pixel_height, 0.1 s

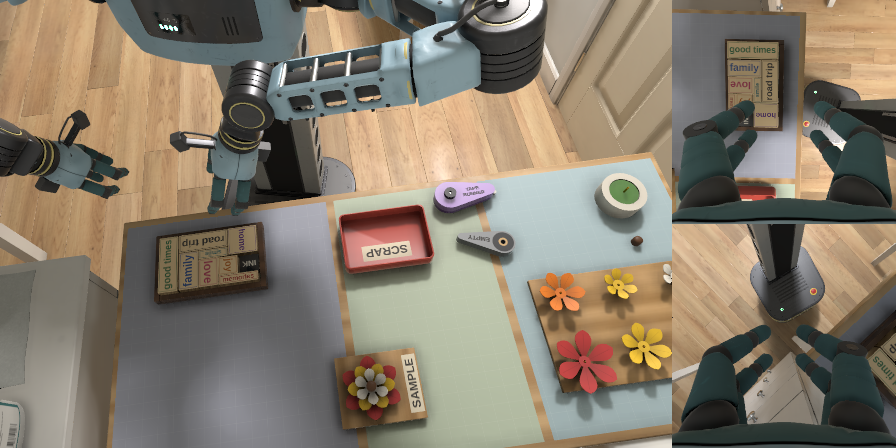R -453 733 471, 25 91 34, 81 0 -59, 26, tips 19 -21 131, 19 21 131, -19 21 131, -19 -21 131. L -217 672 401, -40 92 -6, -14 0 99, 61, tips 19 39 131, 19 -39 131, -19 -40 131, -19 39 131. Base. Camera 825, -4 90 44, 100 5 0

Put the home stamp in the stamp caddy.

done
